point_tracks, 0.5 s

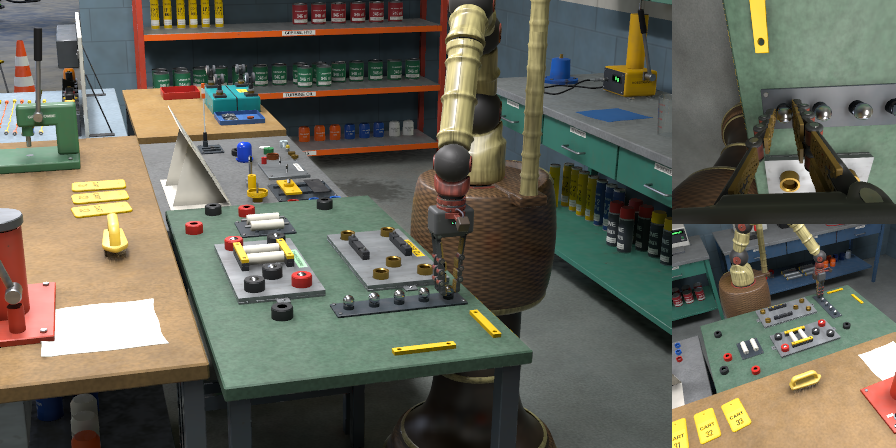R 252 132 2181, 0 95 31, -97 8 -24, 24. Base. Camera 832, 0 -95 -31
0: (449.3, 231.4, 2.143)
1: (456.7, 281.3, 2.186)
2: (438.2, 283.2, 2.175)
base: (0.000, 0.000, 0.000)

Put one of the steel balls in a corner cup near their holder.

0: (448.6, 222.3, 2.142)
1: (454.9, 272.5, 2.184)
2: (438.6, 274.1, 2.175)
